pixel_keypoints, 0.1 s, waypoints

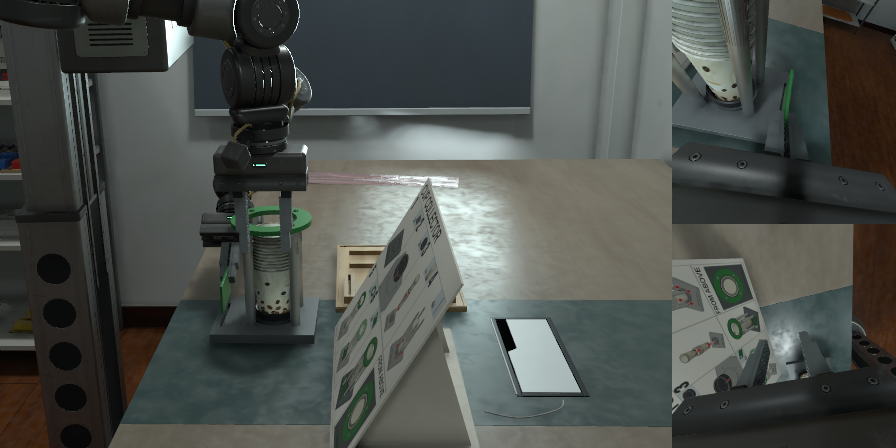R -89 23 1048, 1 95 33, -100 0 3, 40. L -189 89 1458, -2 81 -58, -100 0 3, 3. Base. Camera 625, -1 -94 -33

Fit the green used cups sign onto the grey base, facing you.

R425387500452525500405525500 L395501484384585483394585483 B500500500
